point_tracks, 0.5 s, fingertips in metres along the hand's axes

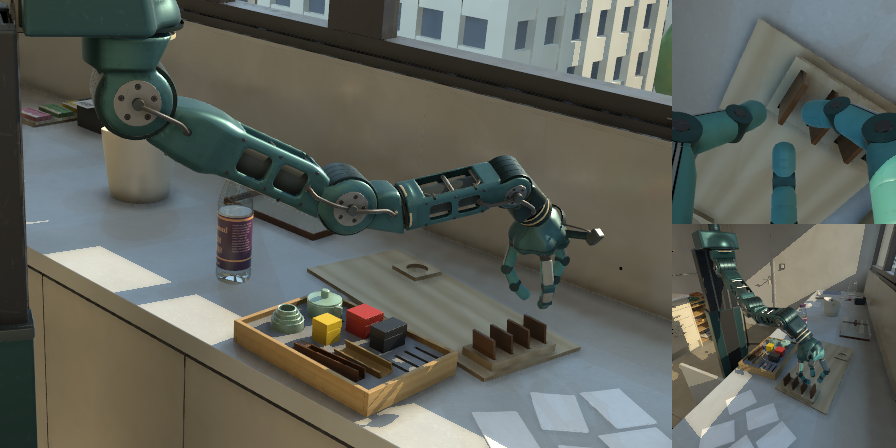R 340 116 1728, 9 89 46, -81 33 -49, 30, tips 0 -23 152, 20 12 152, -20 12 152. Base. Camera 1663, 7 -94 -35
0: (537.7, 229.1, 1.673)
1: (548.5, 286.8, 1.740)
2: (527.1, 297.8, 1.716)
3 thumb: (0.000, -0.023, 0.152)
4 index: (0.020, 0.012, 0.152)
5 middle: (-0.020, 0.012, 0.152)
base: (0.000, 0.000, 0.000)

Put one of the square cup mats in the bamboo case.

0: (533.7, 255.2, 1.690)
1: (544.1, 311.8, 1.755)
2: (525.5, 321.9, 1.734)
3 thumb: (0.000, -0.020, 0.151)
4 index: (0.017, 0.010, 0.151)
5 middle: (-0.017, 0.010, 0.151)
